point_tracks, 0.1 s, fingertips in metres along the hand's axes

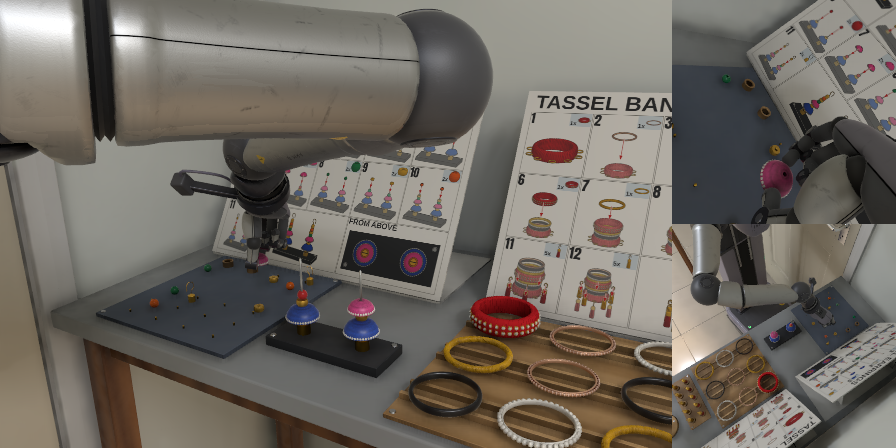R -104 53 811, -10 95 31, 16 -29 94, 14, tips 14 20 91, 14 57 92, 5 36 57, -8 35 51. Base. Camera 1143, -3 -96 -29
0: (263.5, 175.7, 0.774)
1: (253.8, 267.1, 0.795)
2: (260.9, 258.2, 0.827)
3 thumb: (0.014, 0.020, 0.091)
4 index: (0.014, 0.057, 0.092)
5 middle: (0.005, 0.036, 0.057)
6 ring: (-0.008, 0.035, 0.051)
base: (0.000, 0.000, 0.000)

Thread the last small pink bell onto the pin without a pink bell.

0: (273.1, 168.2, 0.742)
1: (262.7, 263.0, 0.765)
2: (270.0, 254.8, 0.794)
3 thumb: (0.014, 0.022, 0.089)
4 index: (0.014, 0.053, 0.091)
5 middle: (0.005, 0.036, 0.058)
